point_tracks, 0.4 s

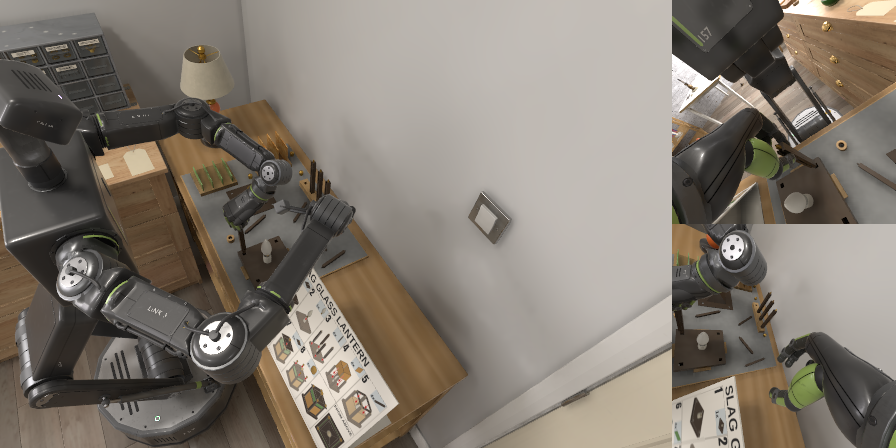R -21 20 986, -9 61 79, 18 -77 61, 41, tips 15 19 124, 24 75 126, 6 75 125, -10 41 65, -22 39 59. L -277 -1 1171, -13 56 81, 89 -30 35, 2, tips 16 -34 124, 17 -58 125, 6 -45 63, -10 -43 56, -20 -38 54. Base. Camera 1130, 8 -62 -78
0: (330.1, 198.7, 0.892)
1: (323.8, 241.5, 0.968)
2: (328.7, 221.8, 1.005)
3: (0.015, 0.019, 0.124)
4: (0.024, 0.075, 0.126)
5: (0.006, 0.075, 0.125)
6: (-0.010, 0.041, 0.065)
7: (-0.022, 0.039, 0.059)
10: (235.3, 196.9, 1.073)
11: (241.9, 221.6, 1.175)
12: (234.3, 223.9, 1.167)
13: (0.016, -0.034, 0.124)
14: (0.017, -0.058, 0.125)
15: (0.006, -0.045, 0.063)
16: (-0.010, -0.043, 0.056)
17: (-0.020, -0.038, 0.054)
base: (0.000, 0.000, 0.000)

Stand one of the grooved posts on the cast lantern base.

0: (330.0, 198.8, 0.892)
1: (323.7, 241.6, 0.967)
2: (328.7, 221.7, 1.005)
3: (0.014, 0.019, 0.124)
6: (-0.010, 0.041, 0.066)
7: (-0.021, 0.039, 0.058)
10: (235.6, 197.9, 1.076)
11: (241.7, 222.5, 1.177)
12: (234.9, 224.6, 1.170)
13: (0.018, -0.045, 0.120)
14: (0.018, -0.046, 0.121)
